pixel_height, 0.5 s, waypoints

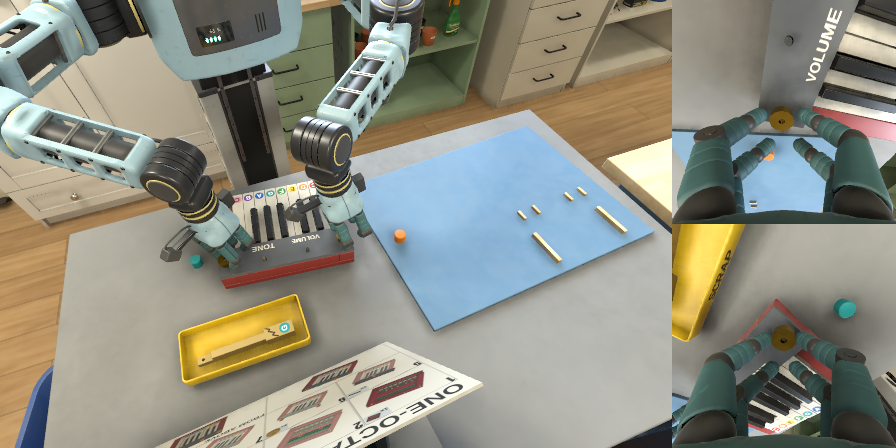R -218 564 387, 7 99 9, -83 1 55, 22, tips 18 -19 131, 19 19 131, -19 13 131, -19 -13 131. L -4 563 427, 14 99 7, -43 0 90, 31, tips 19 22 130, 19 -25 131, -19 -17 129, -19 19 129. Base. Camera 630, -4 79 62, 100 5 0

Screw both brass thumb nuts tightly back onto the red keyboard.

R233254066500577501478t500530484i500457472m500464475r500536475 L347229067500500500501t500502501i500501500m500493502r500506502
